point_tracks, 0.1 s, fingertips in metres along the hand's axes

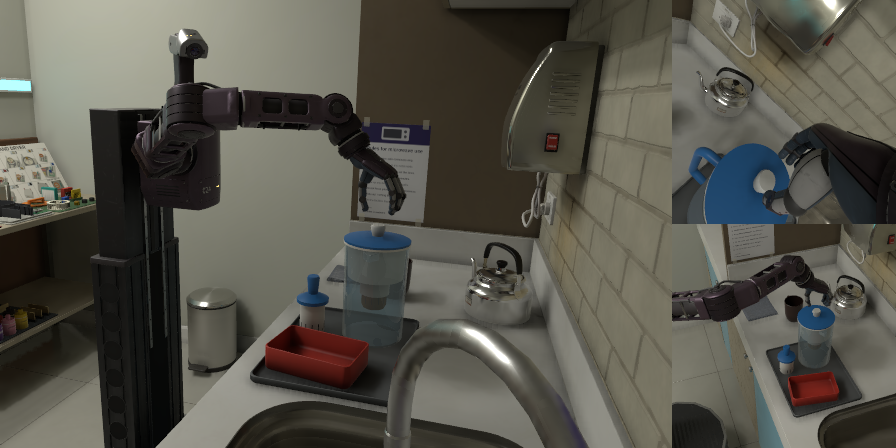R 85 -33 1025, -4 97 24, 97 10 -23, 41, tips 12 13 104, 18 66 105, 3 66 105, -10 67 102, -23 69 92. Camera 1360, 4 -97 -23
0: (382.1, 144.8, 0.996)
1: (363.0, 204.8, 1.032)
2: (393.6, 207.6, 1.017)
3 thumb: (0.012, 0.013, 0.104)
4 index: (0.018, 0.066, 0.105)
5 middle: (0.003, 0.066, 0.105)
6 ring: (-0.010, 0.067, 0.102)
7 little: (-0.023, 0.069, 0.092)

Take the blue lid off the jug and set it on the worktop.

0: (381.5, 151.5, 0.999)
1: (362.5, 211.1, 1.034)
2: (393.1, 214.0, 1.020)
3 thumb: (0.012, 0.012, 0.104)
6 ring: (-0.010, 0.066, 0.102)
